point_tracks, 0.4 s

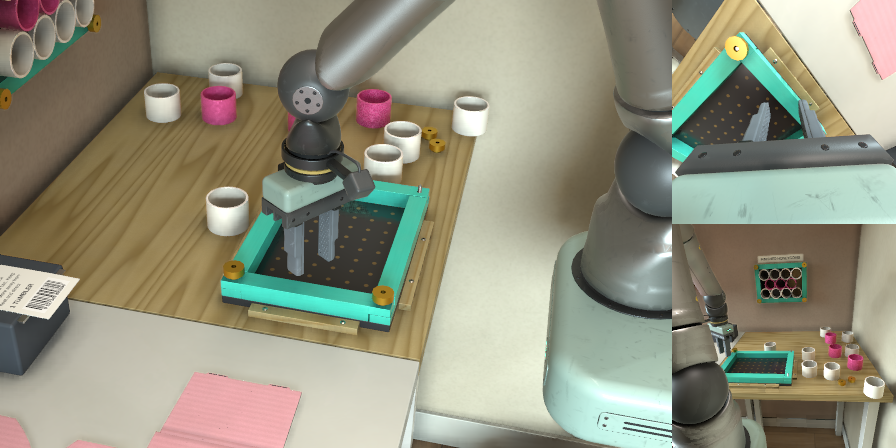R -30 39 1136, -3 83 55, -75 35 -56, 37. Camera 747, 3 -83 -55
0: (311.5, 168.5, 1.069)
1: (328.3, 246.6, 1.151)
2: (291.5, 264.1, 1.120)

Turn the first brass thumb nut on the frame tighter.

0: (369.2, 177.9, 1.058)
1: (370.6, 251.8, 1.147)
2: (359.2, 279.0, 1.101)
